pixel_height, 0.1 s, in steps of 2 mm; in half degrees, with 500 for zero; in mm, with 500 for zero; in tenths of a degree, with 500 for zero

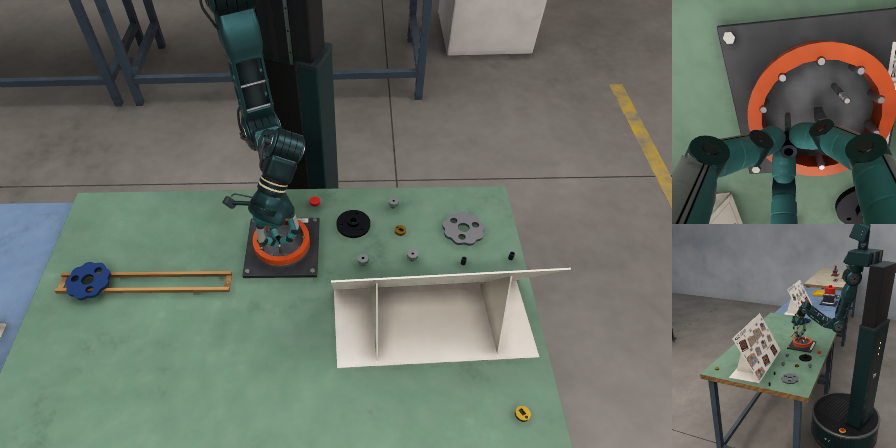R -171 978 765, 0 100 0, 59 0 81, 6, tips 0 -8 152, 12 7 152, -11 6 152. Base. Camera 1859, -3 77 64, 100 4 0

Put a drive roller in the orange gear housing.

R277240437500500500494t500505497i490495494m509496496
